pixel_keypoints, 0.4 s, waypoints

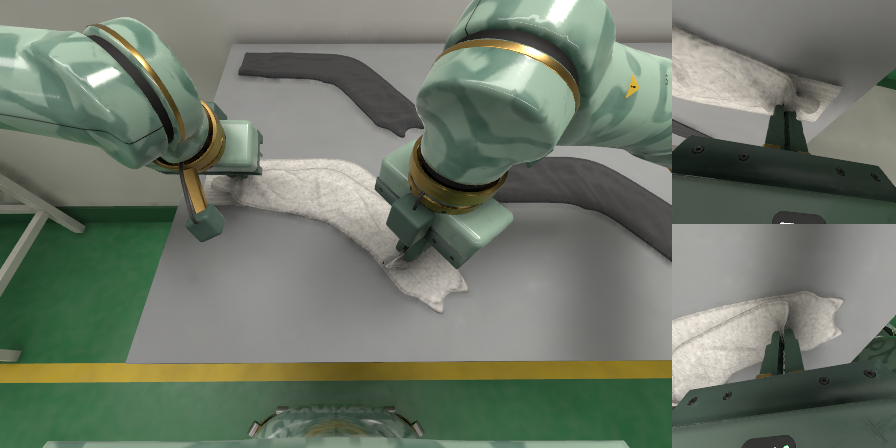R 90 28 334, -2 51 86, 60 69 -40, 4. L -141 -77 391, -1 3 100, -100 -1 -1, 3. Base. Head 0 60. Camera 471, 0 -50 -87

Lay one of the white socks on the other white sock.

R608441502567525499578543504 L359378506393419505412419504 B500500500 E500499
